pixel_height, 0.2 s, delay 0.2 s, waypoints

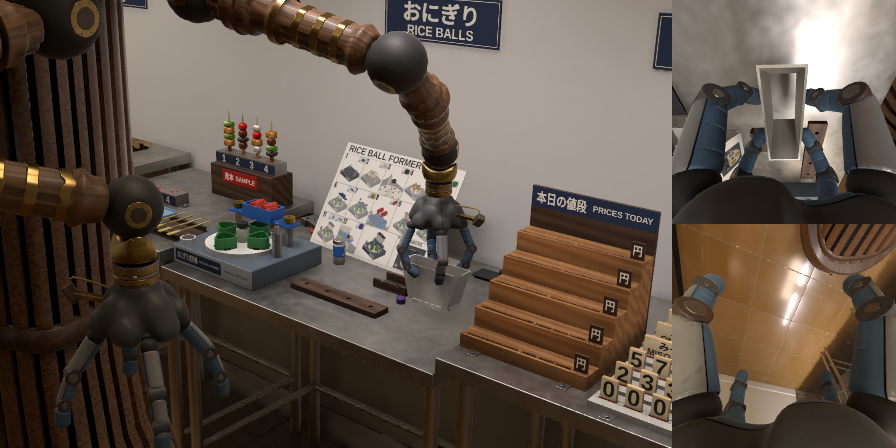R -261 643 1113, 0 100 0, 92 0 39, 195, tips 0 -110 179, 109 0 179, 0 109 179, -109 0 179. L 231 772 1928, 1 100 0, 6 0 -100, 74, tips 0 47 178, 48 -2 178, 2 -47 178, -47 1 178. Base. Camera 883, 0 33 95, 100 -1 0

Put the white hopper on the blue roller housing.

R144399241500499500500t500500500m500500500r500500500 L403239161500500500486t500491497i485505495m498512497r512496496 B500500500
